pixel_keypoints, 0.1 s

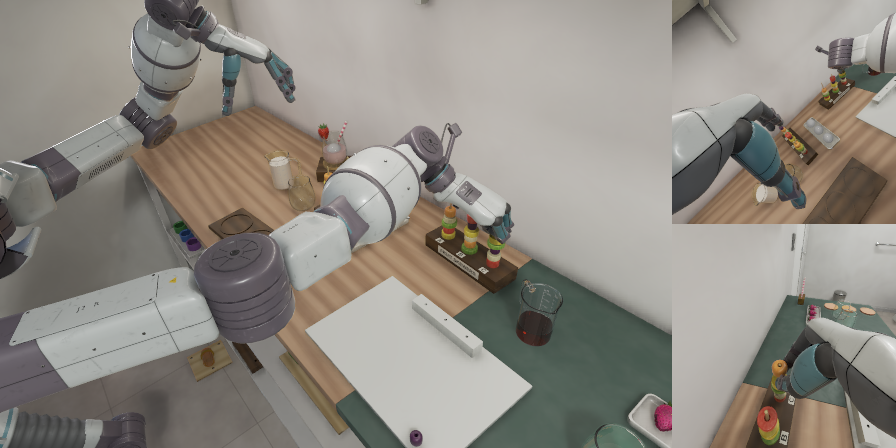R 340 12 943, 49 51 71, 54 46 -71, 0, tips 21 45 153, 24 71 155, 8 54 93. L -173 -274 990, 11 79 60, -94 28 -19, 119, tips 21 14 152, 30 -130 154, 6 -130 154. Base. Camera 756, -11 -79 -60

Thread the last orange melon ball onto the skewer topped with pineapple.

R643460499t501501500i500500500m500500500 L410233500 B500500500
